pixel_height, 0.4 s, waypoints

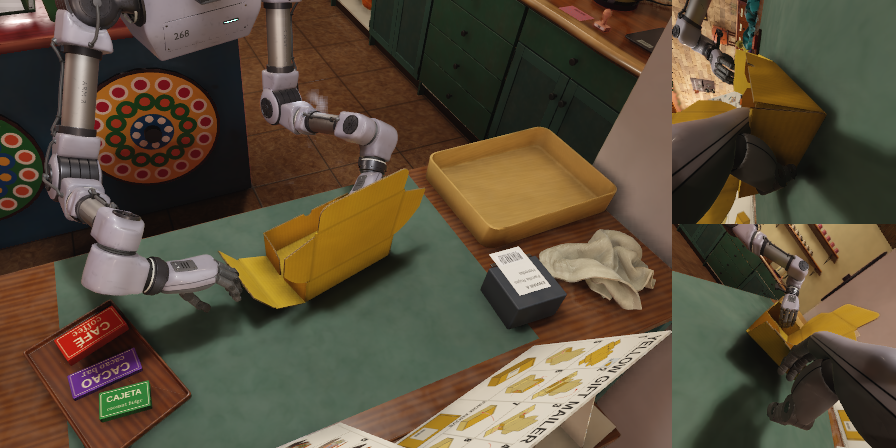R -188 817 582, 37 93 -4, 76 -28 58, 40, tips 15 19 124, 23 74 125, 5 74 125, -13 75 122, -34 75 109. L 125 868 815, 41 77 -49, 78 -1 63, 5, tips 18 -37 123, 21 -57 123, 5 -58 125, -12 -58 122, -30 -58 109. Base. Camera 888, 4 72 69, 100 -5 0

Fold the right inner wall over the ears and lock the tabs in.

R241285061509500487528t500487500i501512500m500518499r499512500l498510500 L368234009498500499495t499487495i500502499m500505498r500503499l500500500 B500500500
